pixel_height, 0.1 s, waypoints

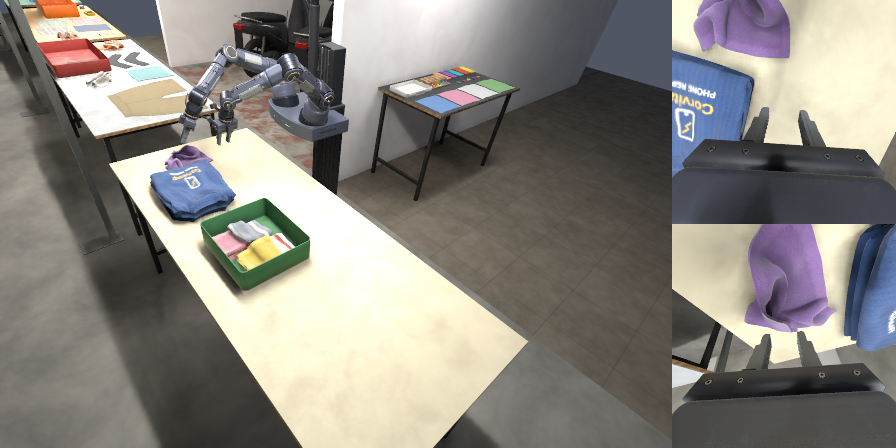R -700 919 1688, -41 89 -21, 37 -4 -93, 37. L -483 886 1631, -23 97 12, 65 6 76, 42. Base. Camera 1045, 5 64 76, 100 -8 0

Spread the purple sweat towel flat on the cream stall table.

R180143102504484512501 L222141156499498500500 B500500500
